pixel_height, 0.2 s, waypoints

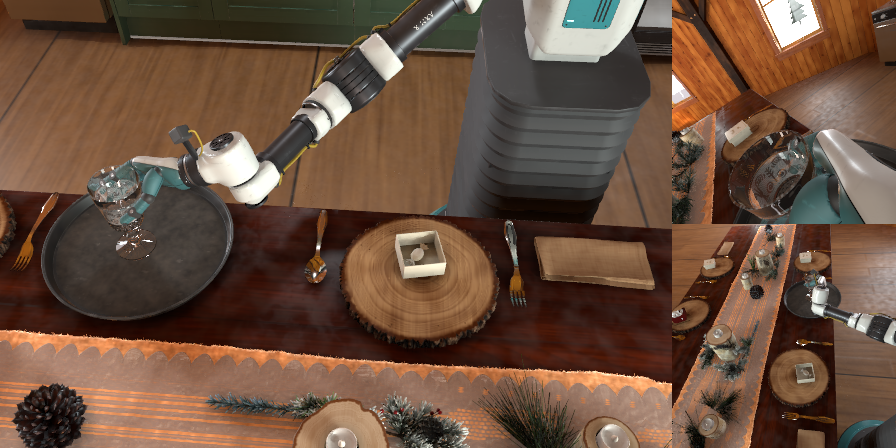R -384 807 746, -67 45 -59, -65 2 76, 69, tips 15 11 125, 20 104 125, 3 86 126, -13 90 122, -27 92 108. Camera 932, 0 75 66, 100 1 0

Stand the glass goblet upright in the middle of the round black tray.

R116205125500500500485t503529495i500489503m501489498r500500500l500500500
